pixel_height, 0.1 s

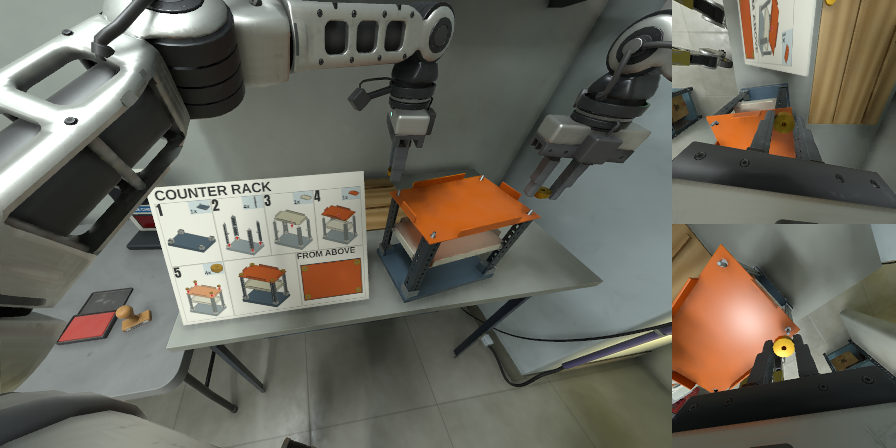R 378 239 337, 0 100 0, 97 0 -23, 27. L 118 233 396, 0 100 0, 6 0 100, 27. Base. Camera 508, 0 69 72, 100 0 0

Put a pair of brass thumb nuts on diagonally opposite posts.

R540192259500500500494 L394173266500500500494 B500500500
